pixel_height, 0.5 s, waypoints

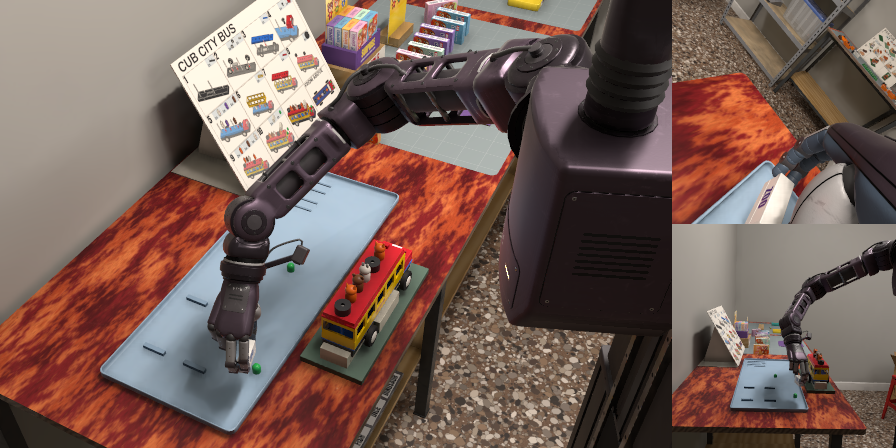R -130 898 737, -1 100 0, -21 0 -98, 40, tips 13 12 104, 20 64 105, 6 64 105, -8 33 51, -18 33 45. Base. Camera 987, 0 66 75, 100 0 0

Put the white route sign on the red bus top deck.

R303287142500522499486t501507499i500496500m500496499r500501498l500501499
